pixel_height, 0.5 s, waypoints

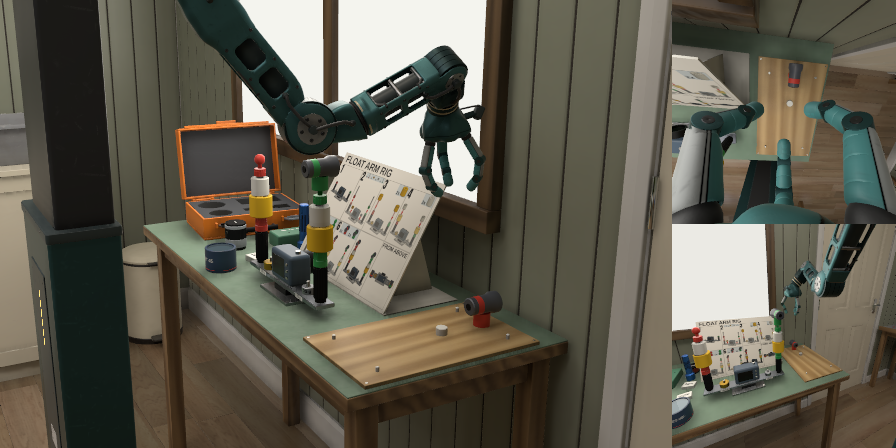R 225 349 1535, 17 98 4, 9 3 -100, 55, tips 0 -36 152, 31 18 152, -31 18 152. Base. Camera 635, 0 27 96, 100 0 0

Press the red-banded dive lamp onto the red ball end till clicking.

R481223213502499505499t500500500i500500500m500500500 B500500500
